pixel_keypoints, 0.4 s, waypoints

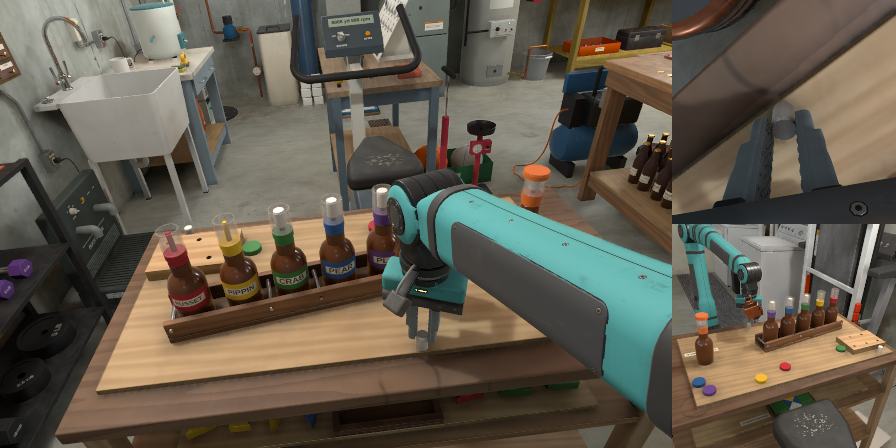R 132 164 639, 9 82 56, -93 -13 34, 18. Camera 553, -8 -82 -56

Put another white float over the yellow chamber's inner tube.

R574437370585555385561549384
